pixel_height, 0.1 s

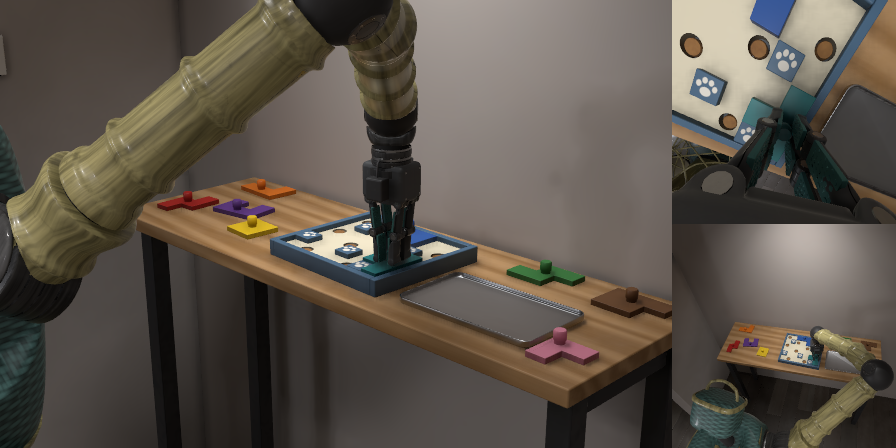R 83 539 1515, 1 100 0, 78 -1 -62, 15. Base. Camera 597, 0 31 95, 100 1 0

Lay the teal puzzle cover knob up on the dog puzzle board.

R391252053500500500496 B500500500
